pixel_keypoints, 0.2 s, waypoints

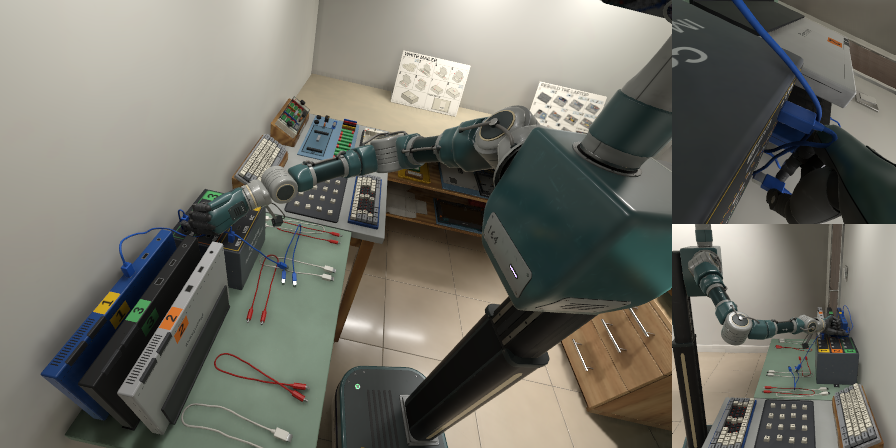R -337 -9 711, -99 1 17, -11 68 -73, 3, tips 18 34 124, 16 58 125, 7 45 63, -10 43 56, -22 41 51. Base. Camera 716, 16 -72 -68

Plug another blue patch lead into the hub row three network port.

R402494502355491499352498506t503517494i503482493m500500500r500500500l500500500 B499499500
